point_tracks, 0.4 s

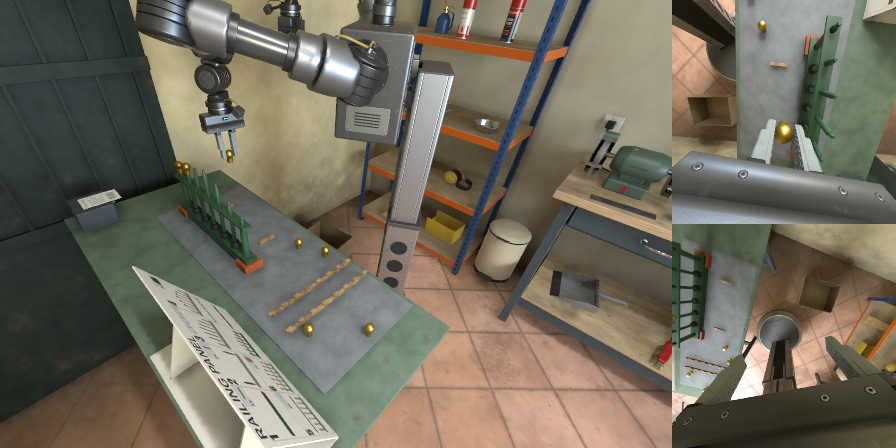R -155 -573 1098, -6 80 60, 21 -57 79, 110. L -320 -212 954, 2 84 55, -78 35 -51, 24. Base. Camera 710, 6 -80 -60
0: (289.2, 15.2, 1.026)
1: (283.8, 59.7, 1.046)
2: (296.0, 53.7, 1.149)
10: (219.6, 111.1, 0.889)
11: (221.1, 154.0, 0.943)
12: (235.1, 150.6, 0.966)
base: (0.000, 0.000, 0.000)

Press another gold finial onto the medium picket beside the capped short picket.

0: (289.0, 15.2, 1.026)
1: (283.6, 59.8, 1.046)
2: (295.8, 53.8, 1.149)
10: (183.4, 104.0, 0.875)
11: (194.9, 147.2, 0.935)
12: (199.7, 144.7, 0.951)
